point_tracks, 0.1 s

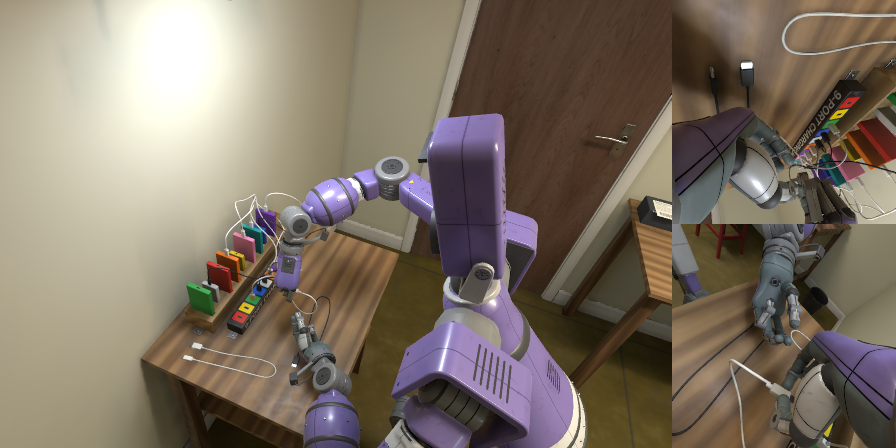R -125 191 1186, -9 57 81, -17 80 -58, 2, tips 18 34 107, 18 57 108, 6 45 63, -10 42 56. L -103 251 1116, -34 -84 42, 14 -48 -86, 19, tips 15 -29 124, 23 -63 125, 6 -63 125, -10 -40 66. Base. Camera 1049, 8 -74 -66
0: (291.1, 269.7, 1.089)
1: (291.8, 286.8, 1.193)
2: (290.0, 293.5, 1.180)
3: (0.018, 0.034, 0.107)
4: (0.018, 0.057, 0.108)
5: (0.006, 0.045, 0.063)
6: (-0.010, 0.042, 0.056)
10: (310.7, 360.8, 1.066)
11: (297.1, 314.6, 1.100)
12: (296.2, 318.9, 1.133)
13: (0.015, -0.029, 0.124)
14: (0.023, -0.063, 0.125)
15: (0.006, -0.063, 0.125)
16: (-0.010, -0.040, 0.066)
base: (0.000, 0.000, 0.000)

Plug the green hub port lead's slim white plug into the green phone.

0: (282.6, 282.1, 1.049)
1: (282.3, 296.0, 1.156)
2: (282.1, 302.9, 1.146)
3: (0.019, 0.047, 0.100)
4: (0.021, 0.044, 0.100)
6: (-0.011, 0.042, 0.056)
10: (310.7, 360.9, 1.066)
11: (297.2, 314.7, 1.099)
12: (296.3, 319.0, 1.133)
14: (0.023, -0.064, 0.125)
